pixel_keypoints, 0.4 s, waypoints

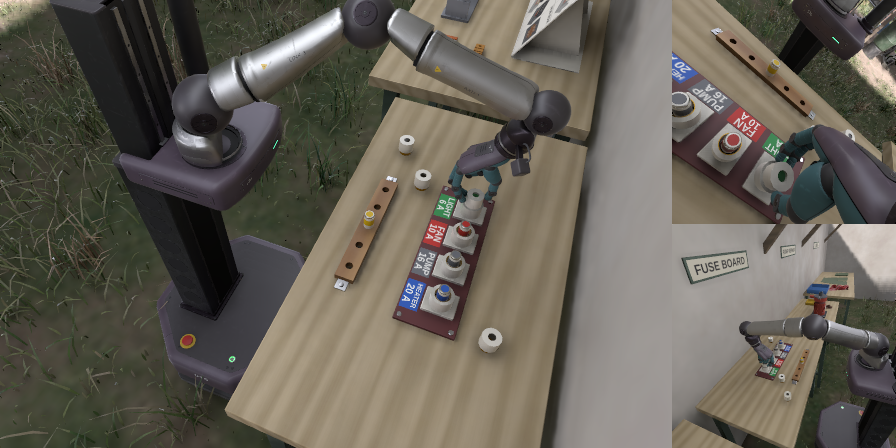R 291 -59 1031, 19 65 73, -92 -14 36, 33, tips 10 23 124, 25 71 125, 6 71 125, -10 43 56, -22 42 51. Base. Camera 848, 0 -61 -79

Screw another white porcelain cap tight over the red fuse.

R638391500652458499622453502t504495500i499504500m500505500r500499504l501498504 B500500500
